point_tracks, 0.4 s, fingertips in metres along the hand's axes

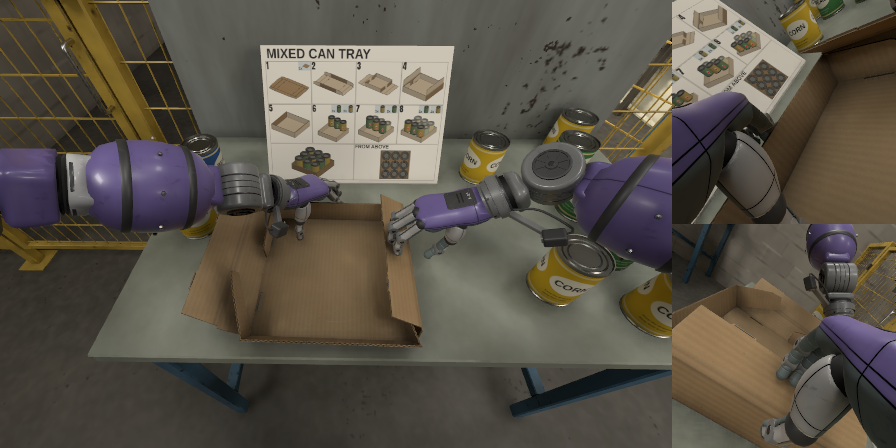R 135 44 506, -28 61 74, -96 -20 -20, 44, tips 15 16 124, 21 74 125, 4 75 125, -12 79 122. L -33 -15 631, 17 51 84, -70 66 -26, 96, tips 14 13 122, 21 -101 126, 4 -106 125, -13 -107 121. Base. Head 1 50. Camera 1351, 0 -64 -77
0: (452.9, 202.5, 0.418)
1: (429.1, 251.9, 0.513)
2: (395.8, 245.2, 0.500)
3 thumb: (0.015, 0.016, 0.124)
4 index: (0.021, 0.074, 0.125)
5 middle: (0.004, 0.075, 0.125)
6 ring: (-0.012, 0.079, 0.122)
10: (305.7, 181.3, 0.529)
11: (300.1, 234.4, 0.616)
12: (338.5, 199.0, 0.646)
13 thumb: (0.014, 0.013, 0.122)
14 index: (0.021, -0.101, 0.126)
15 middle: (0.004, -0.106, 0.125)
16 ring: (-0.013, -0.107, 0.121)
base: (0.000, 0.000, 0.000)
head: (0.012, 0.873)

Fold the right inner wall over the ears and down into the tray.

0: (424.1, 214.1, 0.439)
1: (421.8, 259.1, 0.533)
2: (383.7, 256.4, 0.529)
4 index: (0.021, 0.080, 0.126)
5 middle: (0.004, 0.081, 0.126)
6 ring: (-0.012, 0.078, 0.122)
10: (304.3, 187.2, 0.537)
11: (301.0, 236.6, 0.626)
12: (335.9, 204.5, 0.652)
13 thumb: (0.012, 0.008, 0.123)
14 index: (0.022, -0.100, 0.126)
15 middle: (0.004, -0.107, 0.125)
